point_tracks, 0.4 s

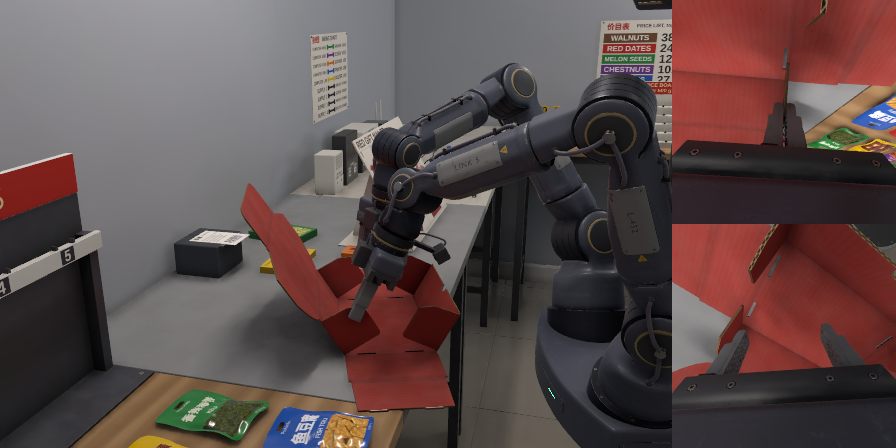R 83 76 1273, -11 94 33, 64 32 -70, 84. L 34 144 1105, -41 88 25, 5 29 -95, 2. Base. Camera 545, -2 -96 -29
0: (387.6, 203.0, 1.234)
1: (360.4, 253.2, 1.309)
2: (398.1, 273.2, 1.237)
10: (386.7, 247.3, 1.075)
11: (356.1, 313.5, 1.094)
12: (355.0, 308.0, 1.115)
base: (0.000, 0.000, 0.000)

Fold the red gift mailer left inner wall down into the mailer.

0: (405.5, 186.4, 1.255)
1: (367.3, 238.1, 1.309)
2: (418.1, 253.5, 1.277)
10: (425.2, 270.3, 1.092)
11: (373.0, 321.9, 1.102)
12: (371.6, 316.8, 1.121)
